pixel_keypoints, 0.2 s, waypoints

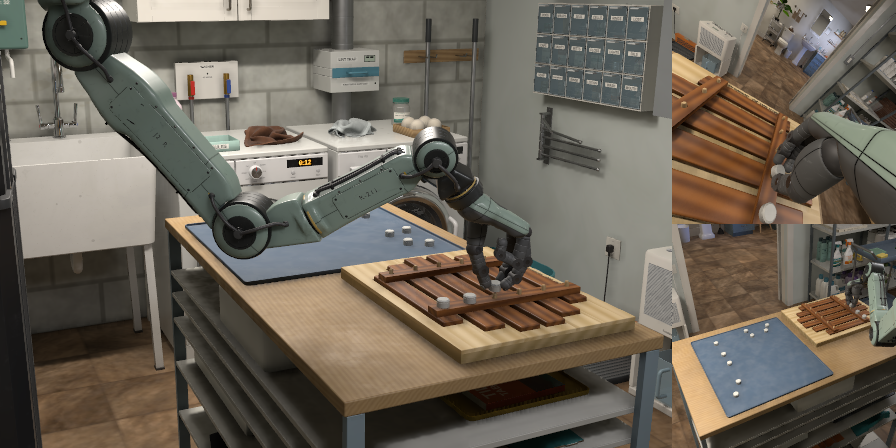R 276 94 1480, 0 96 27, 98 -6 20, 13, tips 19 40 149, 31 72 150, 9 71 150, -13 52 67. Base. Camera 568, 0 -96 -27

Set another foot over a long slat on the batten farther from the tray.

R661487501652587502664586500t501510497i499494498m500496498r500499500 B500500500
